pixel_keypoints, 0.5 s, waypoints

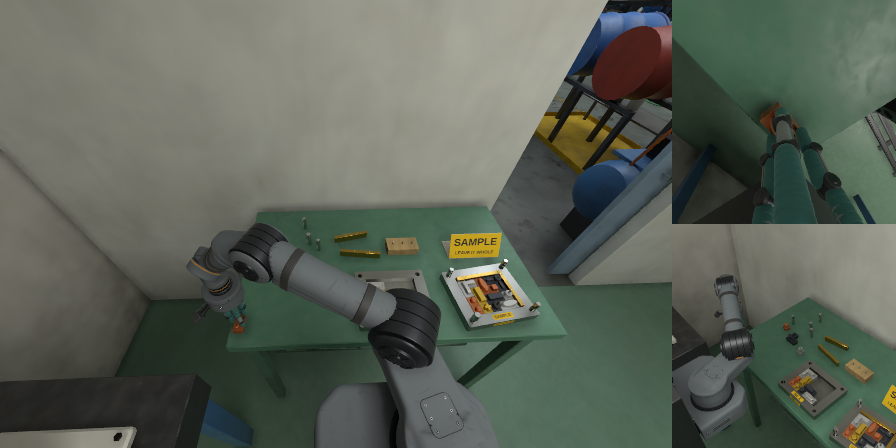R -312 304 873, 0 70 72, 99 -10 10, 29. Base. Camera 1696, 0 -70 -72

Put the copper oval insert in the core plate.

R393603475397633478410631477 B500500500
